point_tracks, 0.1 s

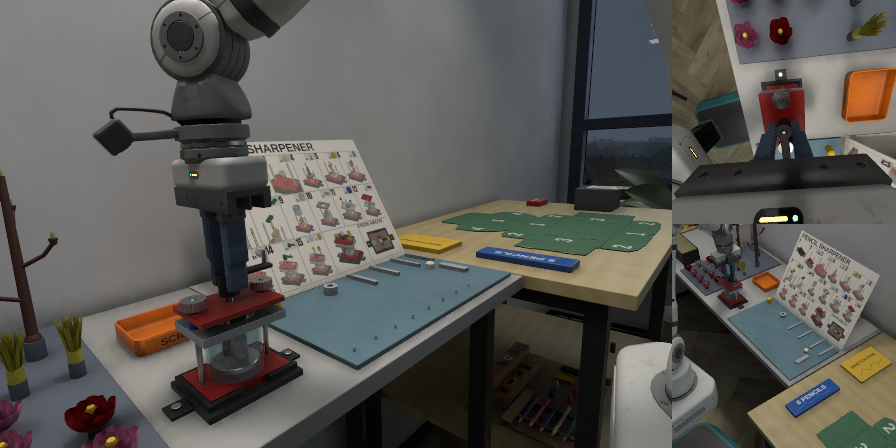R -111 54 411, 6 98 20, -70 -10 71, 21. Camera 245, -5 -98 -19
0: (214.9, 157.9, 0.387)
1: (238.4, 278.6, 0.396)
2: (218.7, 270.9, 0.425)

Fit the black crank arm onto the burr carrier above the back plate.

0: (215.4, 164.2, 0.388)
1: (233.6, 282.3, 0.405)
2: (224.0, 278.4, 0.419)
